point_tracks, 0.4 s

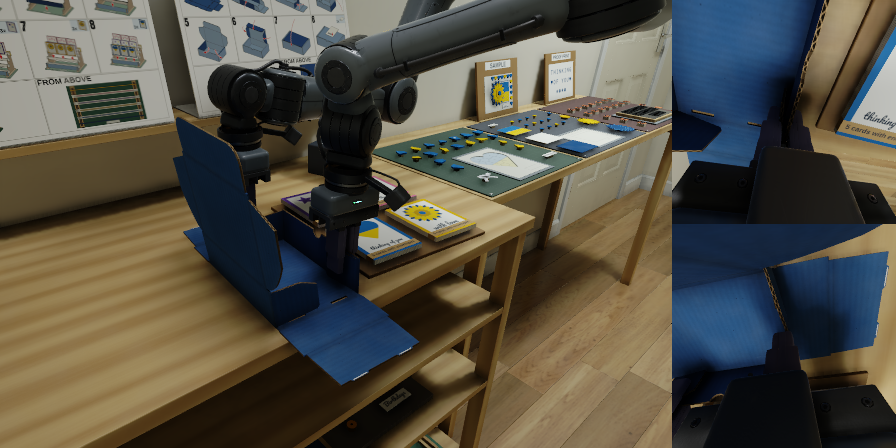R -152 -13 820, -2 90 45, -61 -37 70, 0. L 7 57 749, -6 91 42, 77 -22 60, 11. Base. Camera 423, 3 -90 -44
0: (240.2, 146.7, 0.767)
1: (247.5, 217.5, 0.813)
2: (241.8, 213.2, 0.827)
10: (345.3, 187.2, 0.699)
11: (347.3, 257.6, 0.759)
12: (331.8, 263.0, 0.740)
base: (0.000, 0.000, 0.000)

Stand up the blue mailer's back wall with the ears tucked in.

0: (242.5, 149.8, 0.773)
1: (249.5, 219.9, 0.820)
2: (243.9, 215.6, 0.834)
10: (345.9, 189.8, 0.701)
11: (357.0, 256.6, 0.772)
12: (322.1, 269.2, 0.728)
